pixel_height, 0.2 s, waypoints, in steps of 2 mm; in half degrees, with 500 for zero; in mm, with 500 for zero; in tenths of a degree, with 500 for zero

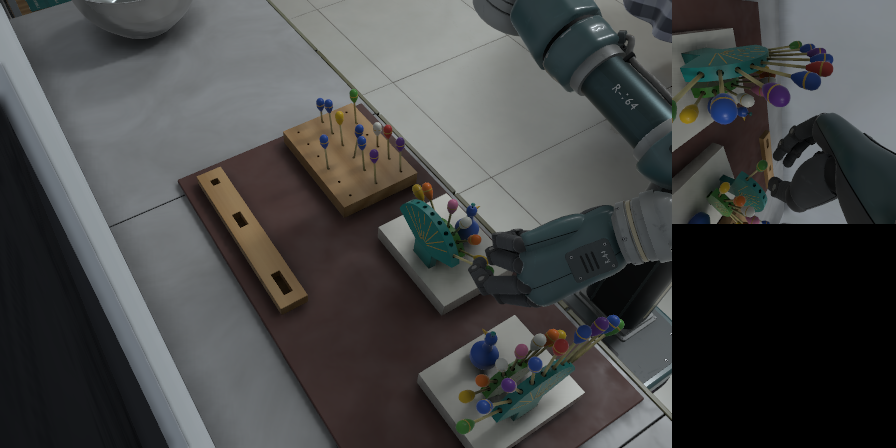R 175 552 379, -45 64 62, -75 10 -65, 18, tips 15 30 124, 24 64 125, 6 64 125, -10 40 62, -21 39 57. Base. Camera 1585, 0 79 62, 100 0 0

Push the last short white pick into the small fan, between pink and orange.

R490246522494505499496t500504499i500499500m500498499r499500503l500499502 B500500500
